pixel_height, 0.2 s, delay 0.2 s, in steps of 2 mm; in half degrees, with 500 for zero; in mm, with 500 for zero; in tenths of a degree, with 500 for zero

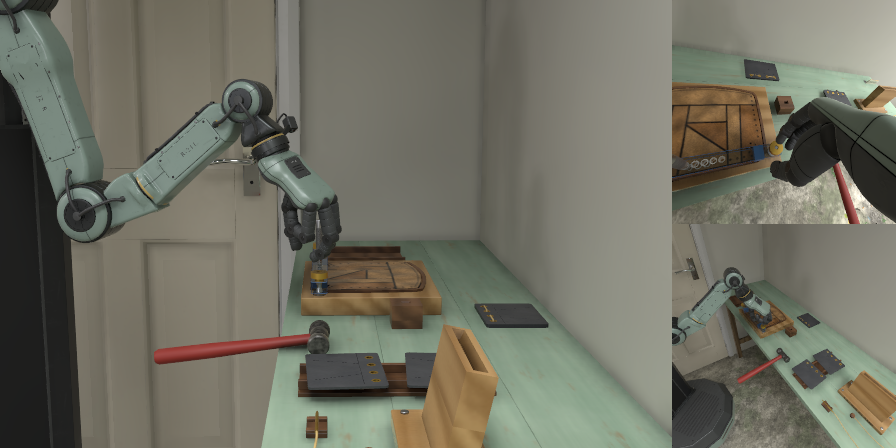R -48 273 1413, -5 97 24, 79 19 -59, 30, tips 20 32 148, 31 81 150, 8 81 150, -13 48 79. Base. Camera 1210, 0 16 99, 100 0 0

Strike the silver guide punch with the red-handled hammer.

R281275452519538504500t500500501m500501499r500500500 B500500500
